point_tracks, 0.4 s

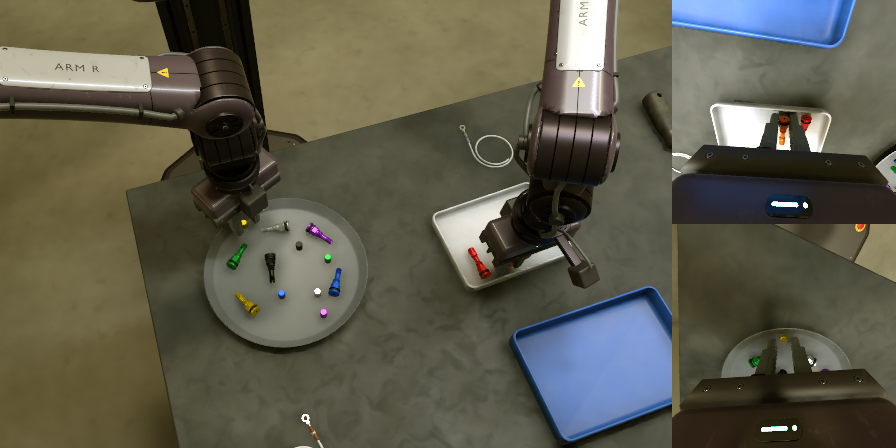R -132 -5 909, -1 48 87, 72 -60 35, 20. L 243 52 883, -3 45 89, -93 31 -19, 15. Base. Camera 824, 1 -48 -88
0: (233.3, 173.5, 0.804)
1: (233.2, 227.7, 0.902)
2: (254.4, 211.1, 0.916)
10: (534.6, 222.2, 0.776)
11: (496.6, 264.2, 0.880)
12: (518.3, 256.3, 0.887)
base: (0.000, 0.000, 0.000)

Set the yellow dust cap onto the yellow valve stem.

0: (234.1, 176.6, 0.811)
1: (239.1, 225.9, 0.912)
2: (249.6, 217.6, 0.919)
10: (532.0, 225.7, 0.784)
11: (490.4, 268.4, 0.887)
12: (521.4, 257.2, 0.896)
